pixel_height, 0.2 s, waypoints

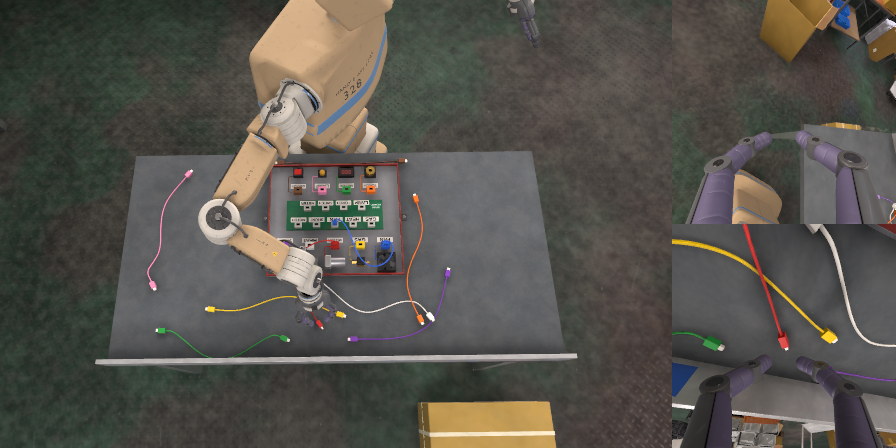R -54 1380 213, 11 95 -31, 96 -2 28, 27, tips 0 -22 146, 0 21 146. L 559 1155 978, 51 80 -31, 9 -41 -91, 27, tips 0 22 146, 0 -22 146. Base. Camera 1437, 0 94 34, 100 0 0

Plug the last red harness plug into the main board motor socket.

R317319054494482499501t500500500i500501500 L532038282500500500499t500500500i500500500 B500500500
